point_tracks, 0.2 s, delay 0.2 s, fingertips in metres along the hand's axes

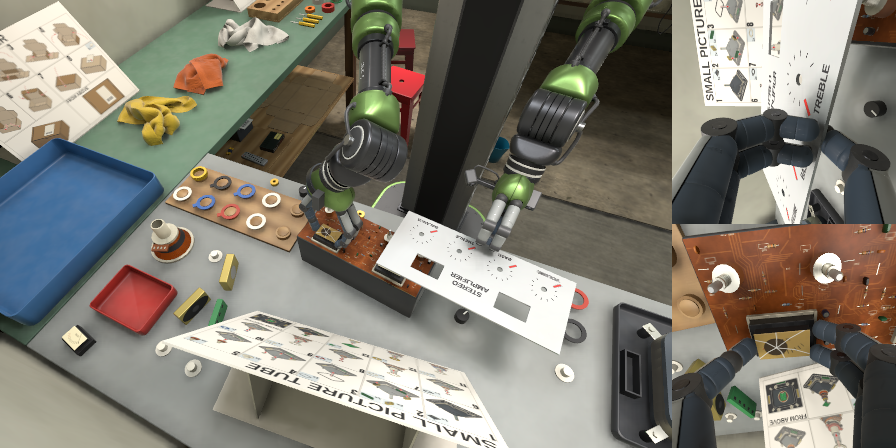R -14 15 699, -3 66 75, 85 41 -33, 46, tips 0 -32 146, 12 32 147, -12 29 147. L 247 49 593, -47 88 -11, 25 25 94, 0, tips 0 21 147, 12 14 118, -12 15 118. Base. Camera 703, -4 -58 -81
0: (329.2, 185.5, 0.609)
1: (314.4, 223.6, 0.710)
2: (342.3, 237.6, 0.688)
3 thumb: (0.000, -0.032, 0.146)
4 index: (0.012, 0.032, 0.147)
5 middle: (-0.012, 0.029, 0.147)
10: (511.9, 189.9, 0.606)
11: (481.5, 253.0, 0.602)
12: (483.3, 251.0, 0.584)
13 thumb: (0.000, 0.021, 0.147)
14 index: (0.012, 0.014, 0.118)
15 middle: (-0.012, 0.015, 0.118)
base: (0.000, 0.000, 0.000)

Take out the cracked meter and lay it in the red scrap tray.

0: (328.5, 177.1, 0.593)
1: (317.4, 219.4, 0.690)
2: (337.7, 229.4, 0.675)
3 thumb: (0.000, -0.016, 0.142)
4 index: (0.012, 0.021, 0.144)
5 middle: (-0.012, 0.019, 0.144)
10: (512.0, 189.7, 0.606)
11: (481.7, 252.8, 0.602)
12: (483.4, 250.6, 0.583)
13 thumb: (0.000, 0.005, 0.142)
14 index: (0.012, 0.018, 0.115)
15 middle: (-0.012, 0.017, 0.116)
